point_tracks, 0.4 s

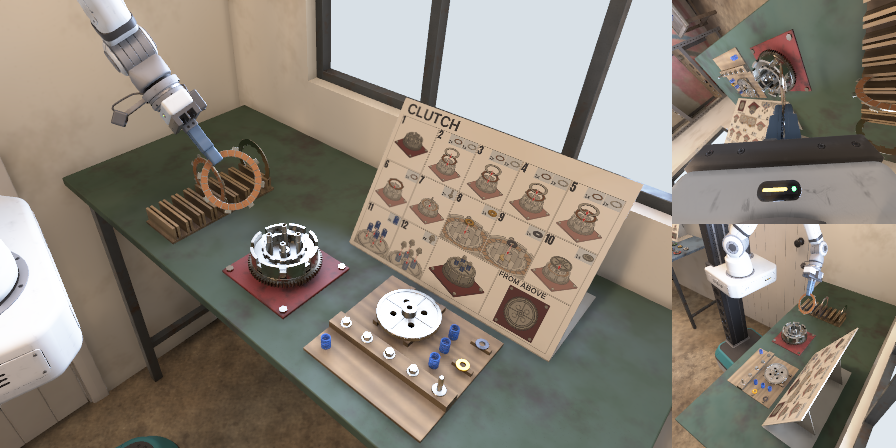R -219 -120 922, 57 78 24, -35 -4 94, 2. Camera 672, 1 -78 -62
0: (169.5, 100.2, 0.893)
1: (213.9, 155.8, 0.912)
2: (212.3, 156.8, 0.933)

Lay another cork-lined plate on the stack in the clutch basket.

0: (163.3, 124.9, 0.866)
1: (222.2, 168.7, 0.895)
2: (216.8, 174.1, 0.909)
